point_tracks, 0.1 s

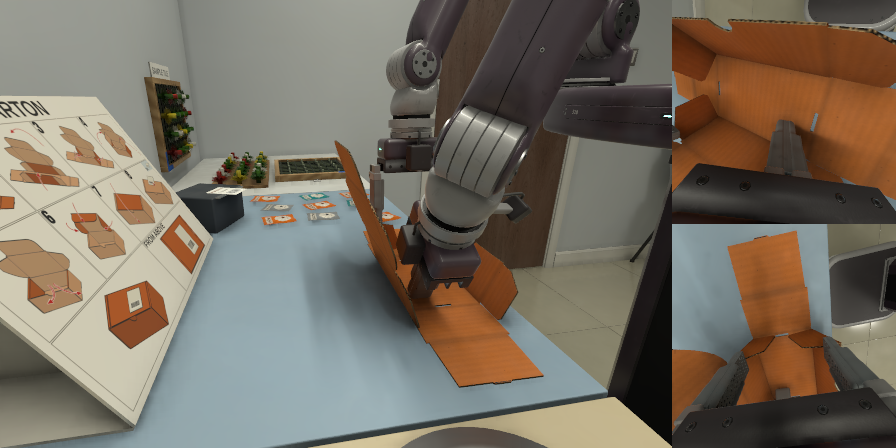R 119 -15 583, 2 96 27, 99 -6 13, 94. L 114 86 478, -5 67 74, 12 74 -66, 0. Base. Camera 258, -2 -94 -34
0: (409.8, 138.9, 0.551)
1: (373.5, 216.0, 0.575)
2: (440.4, 212.0, 0.590)
10: (444.7, 228.2, 0.389)
11: (421.5, 293.5, 0.471)
12: (417.4, 280.7, 0.484)
base: (0.000, 0.000, 0.000)

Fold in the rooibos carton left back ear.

0: (408.0, 143.1, 0.553)
1: (374.0, 220.0, 0.577)
2: (437.9, 215.6, 0.591)
10: (450.1, 225.3, 0.382)
11: (424.2, 292.6, 0.463)
12: (420.5, 279.6, 0.477)
